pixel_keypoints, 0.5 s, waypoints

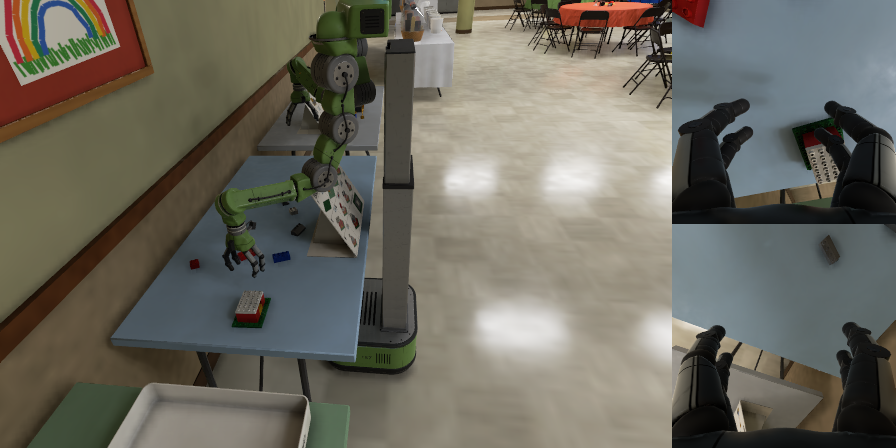R -168 -522 2002, 6 84 54, -95 21 -23, 126, tips 18 -74 147, 18 74 147, -18 74 147, -18 -74 147. L -306 147 1351, 6 84 54, 90 19 -39, 84, tips 18 53 147, 18 -47 147, -18 -46 147, -18 46 147. Base. Camera 1680, -6 -84 -54

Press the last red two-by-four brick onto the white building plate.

R463308500m500500500r500500500 L402494578414541573402529576t500483500i500512500m500511500r500489500 B500500500
